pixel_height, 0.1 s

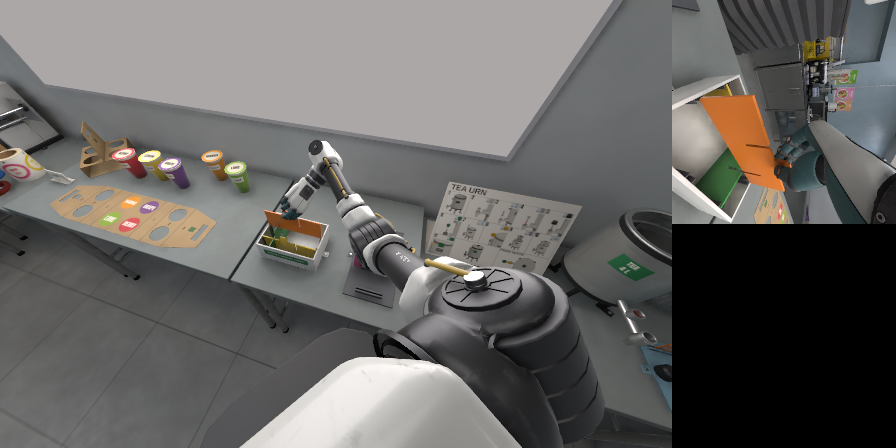R -164 563 506, -68 73 12, -21 -3 -98, 0, tips 15 39 124, 23 54 125, 6 53 126, -10 43 56, -22 42 51. Base. Head -35 50. Camera 742, 0 77 63, 100 0 0

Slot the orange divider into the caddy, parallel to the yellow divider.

R287215169t501516494i498494497m499492496r500499500l500500500
